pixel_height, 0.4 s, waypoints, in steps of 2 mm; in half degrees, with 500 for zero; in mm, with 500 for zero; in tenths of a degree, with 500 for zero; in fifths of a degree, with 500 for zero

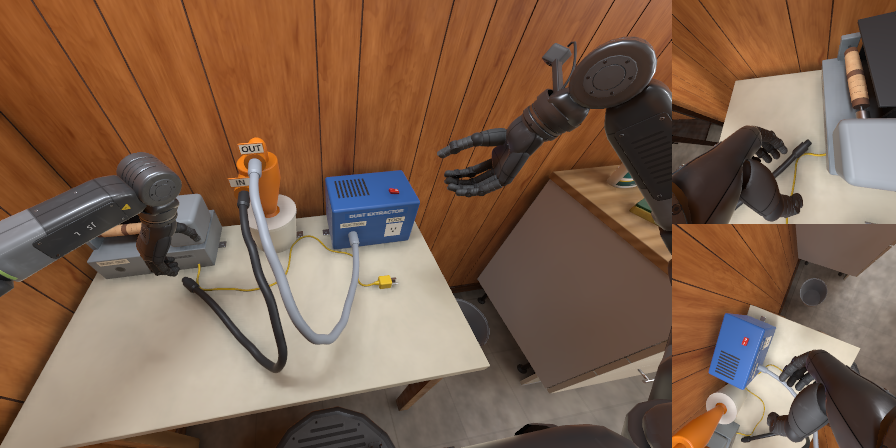R 212 272 415, -86 45 24, 48 87 11, 46, tips 15 16 124, 21 77 125, 4 78 125, -13 78 122, -28 80 109. L -357 475 376, 19 91 38, 70 -40 60, 59, tips 15 -10 124, 21 -84 125, 4 -85 125, -12 -85 121, -28 -87 109. Base. Head -9 46. Camera 1464, 0 72 69, 100 0 0

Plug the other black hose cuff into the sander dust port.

R448164596500500500501t500499500i500500500m500500500r500501500l500500500 L182275446484473516501t500500500i500500500m500500500r500500500 B500500500
